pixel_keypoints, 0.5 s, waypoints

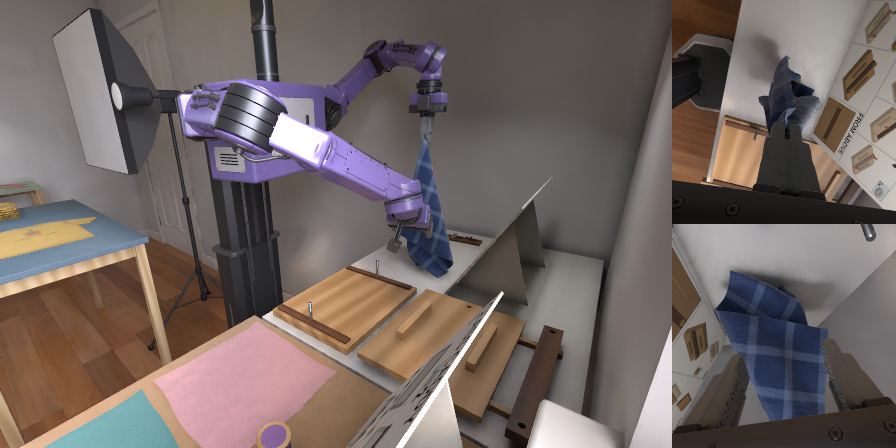R 204 16 857, 32 35 88, -92 -9 37, 70. L 261 -246 943, 2 95 30, 84 14 -52, 2. Base. Camera 1239, -3 -95 -32

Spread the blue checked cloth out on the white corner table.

L593271470592340475588341472 B500500500
